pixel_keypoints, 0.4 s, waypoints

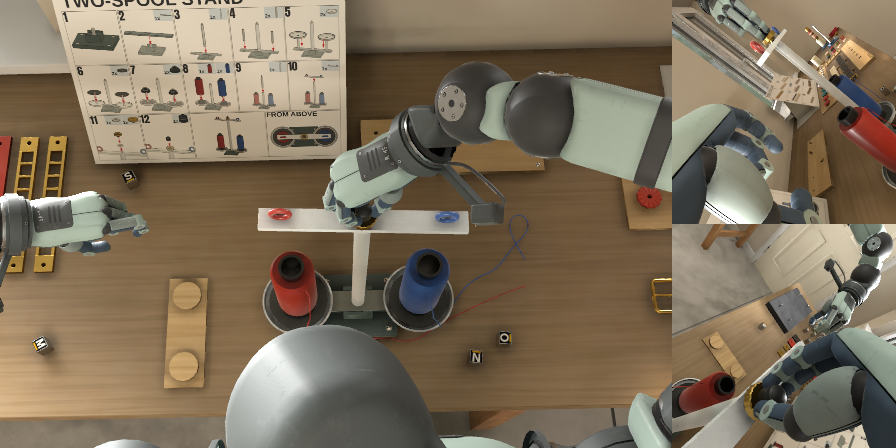R 29 -13 815, 1 34 94, -98 19 -6, 9, tips 13 28 104, 19 48 105, 4 50 105, -8 37 47. L -250 19 915, 42 22 88, -88 35 33, 23, tips 14 -14 91, 14 -64 91, 5 -36 62, -8 -34 55. Base. Camera 1935, -1 -35 -94

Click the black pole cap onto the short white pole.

R530410501544475501509485500t500495500i500506500m500506500r500500500 L215488501275532501306512500t500500500i500500500m500500500r500500500 B500500500
